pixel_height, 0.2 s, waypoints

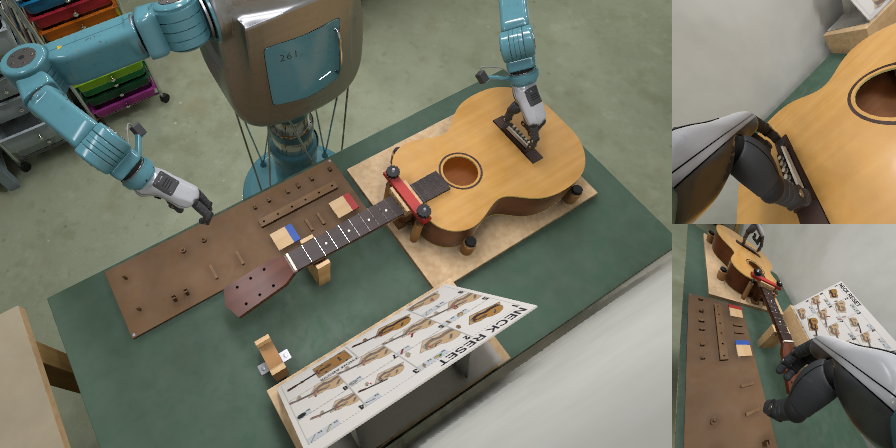R -297 886 470, 0 100 0, 95 0 -33, 41, tips 15 19 125, 24 74 126, 6 74 125. L 449 953 720, 4 100 -2, -53 4 85, 48, tips 15 -3 125, 15 -87 125, 6 -45 63. Base. Camera 1089, 0 89 45, 100 0 0

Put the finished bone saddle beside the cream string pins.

R191211204t500500500m500500499 L517135134500500500485t500491500i500509500m500500500
